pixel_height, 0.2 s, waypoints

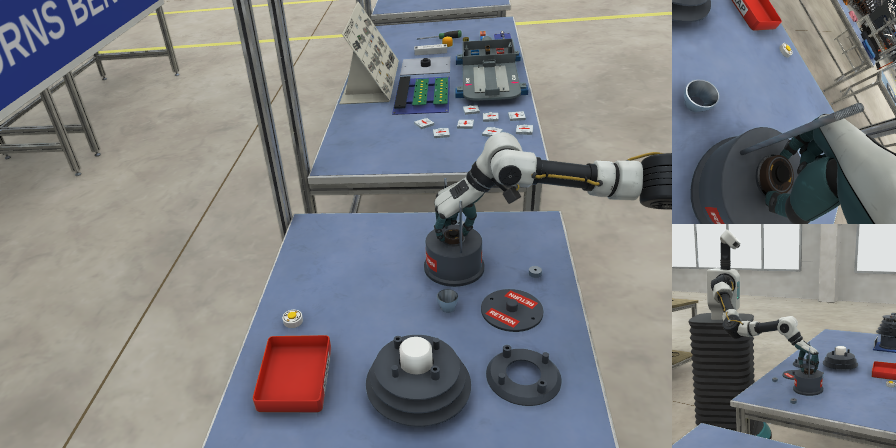R 169 825 1140, -3 98 17, -99 0 -17, 23, tips 13 20 124, 15 71 125, 7 43 66, -10 40 59, -21 41 54. Base. Camera 923, -7 56 83, 99 12 0

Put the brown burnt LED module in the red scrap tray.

R452229108499501500485t507536488i505466487m500501497r500501497l500500499 B501500500
